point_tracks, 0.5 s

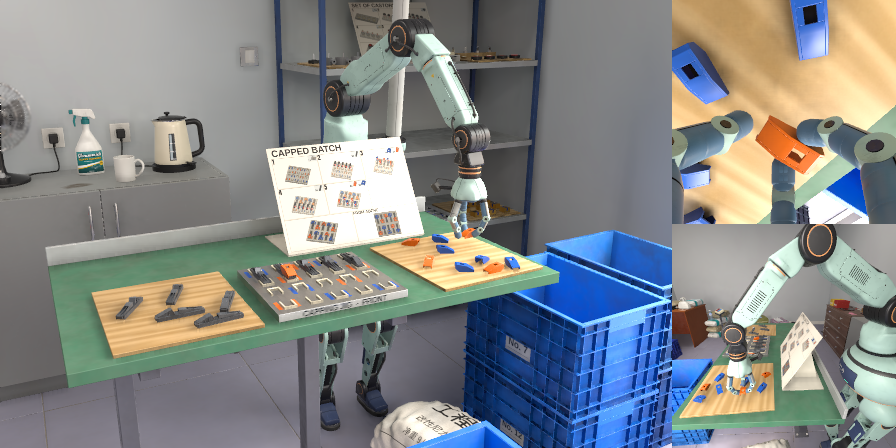R 353 19 1821, 2 96 28, 80 -18 57, 32, tips 0 -33 147, 17 10 146, -17 9 146. Base. Camera 603, -1 -96 -29
0: (468.1, 186.6, 1.788)
1: (459.6, 231.9, 1.806)
2: (473.0, 228.3, 1.836)
3: (0.000, -0.033, 0.147)
4: (0.017, 0.010, 0.146)
5: (-0.017, 0.009, 0.146)
base: (0.000, 0.000, 0.000)

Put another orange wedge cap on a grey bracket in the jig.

0: (431.2, 178.2, 1.741)
1: (423.1, 223.5, 1.771)
2: (436.7, 222.5, 1.779)
3: (0.000, -0.034, 0.147)
4: (0.011, 0.009, 0.145)
5: (-0.011, 0.009, 0.144)
